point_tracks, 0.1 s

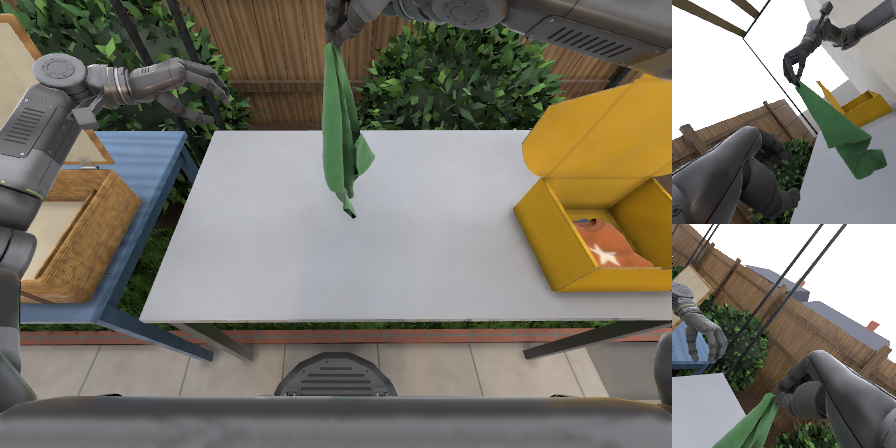R 2 -284 403, -32 12 94, -50 -87 -6, 0, tips 13 45 124, 21 53 126, 3 52 126, -13 47 122, -28 49 109. L -246 -237 545, 63 24 74, -70 59 40, 42, tips 15 -18 124, 21 -75 126, 4 -75 125, -12 -75 122, -27 -77 110. Base. Head 0 54. Camera 631, 0 -57 -82
0: (372.0, -50.5, 0.291)
1: (339.6, 41.2, 0.404)
2: (333.0, 29.2, 0.403)
3: (0.013, 0.045, 0.124)
4: (0.021, 0.053, 0.126)
5: (0.003, 0.052, 0.126)
6: (-0.013, 0.047, 0.122)
7: (-0.028, 0.049, 0.109)
10: (147.0, 67.8, 0.456)
11: (206.9, 118.5, 0.557)
12: (222.5, 95.5, 0.532)
13: (0.015, -0.018, 0.124)
14: (0.021, -0.075, 0.126)
15: (0.004, -0.075, 0.125)
16: (-0.012, -0.075, 0.122)
17: (-0.027, -0.077, 0.110)
base: (0.000, 0.000, 0.000)
head: (0.001, 0.949)

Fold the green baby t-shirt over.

0: (347.3, -38.1, 0.295)
1: (323.1, 51.0, 0.408)
2: (316.3, 39.4, 0.407)
3: (0.019, 0.077, 0.108)
4: (0.019, 0.033, 0.117)
5: (0.005, 0.041, 0.120)
10: (145.5, 69.5, 0.458)
11: (204.7, 119.9, 0.560)
12: (220.6, 97.2, 0.536)
head: (0.002, 0.948)
